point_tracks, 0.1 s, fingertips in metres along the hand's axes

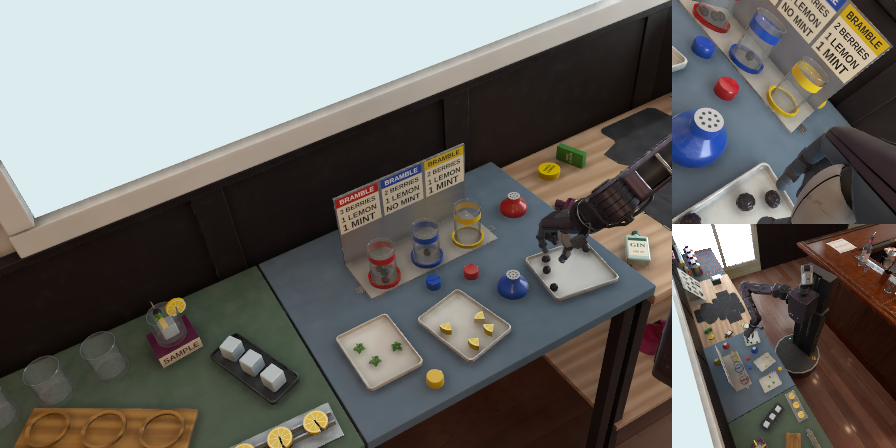R 426 57 1256, 15 75 64, -61 -45 66, 15, tips 13 20 104, 13 59 105, 5 36 63, -8 34 56, -18 33 50. Base. Camera 966, -14 -75 -64
0: (557.4, 204.7, 1.179)
1: (560.2, 256.1, 1.244)
2: (545.4, 247.7, 1.267)
3 thumb: (0.013, 0.020, 0.104)
4 index: (0.013, 0.059, 0.105)
5 middle: (0.005, 0.036, 0.063)
6 ring: (-0.008, 0.034, 0.056)
7 little: (-0.018, 0.033, 0.050)
base: (0.000, 0.000, 0.000)

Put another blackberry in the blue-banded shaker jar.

0: (551.7, 208.4, 1.180)
1: (554.7, 259.6, 1.246)
2: (539.9, 251.2, 1.268)
3 thumb: (0.013, 0.020, 0.105)
5 middle: (0.006, 0.037, 0.062)
6 ring: (-0.008, 0.034, 0.055)
